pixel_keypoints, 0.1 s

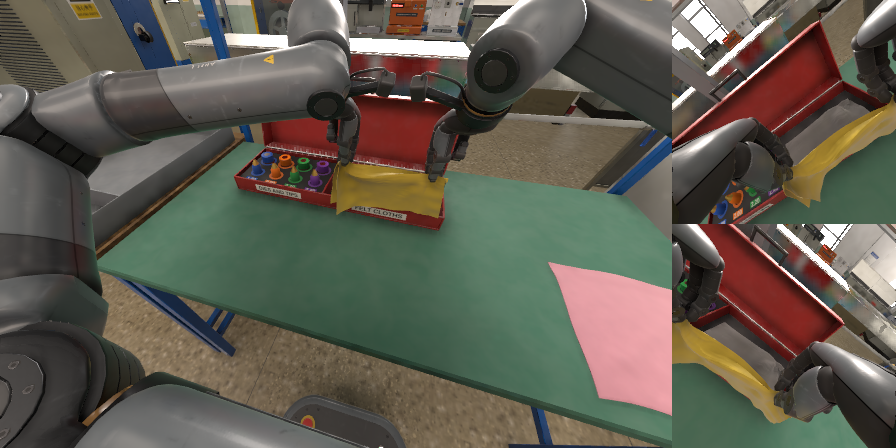R 190 -99 435, -4 76 65, 26 -62 74, 0, tips 17 41 123, 24 56 123, 6 51 125, -14 43 56. L 20 -138 471, -2 76 65, -27 62 -74, 0, tips 17 -45 123, 24 -58 123, 6 -50 124, -14 -43 57. Base. Head 14 46. Camera 417, 0 -69 -72

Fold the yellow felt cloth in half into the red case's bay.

R621320483597426487597419488t505534481i499484493m500481488r500499501 L511302484507404488509398488t506466480i499516493m500517490r500500500 B505500500
